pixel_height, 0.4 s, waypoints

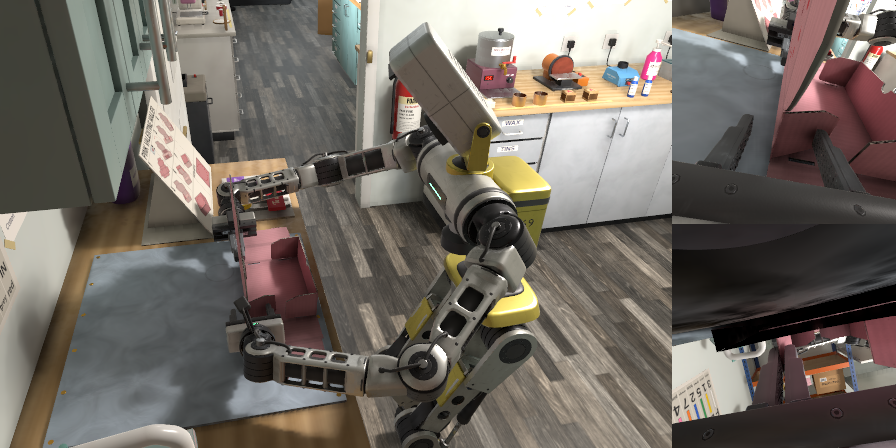R -233 804 1088, 25 28 -93, 96 0 26, 4. L -177 805 882, -22 29 93, 97 0 23, 64. Base. Camera 842, 0 55 84, 100 -1 0

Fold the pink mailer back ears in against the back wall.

R242254036501505500540 L245310037501508500436 B500500500
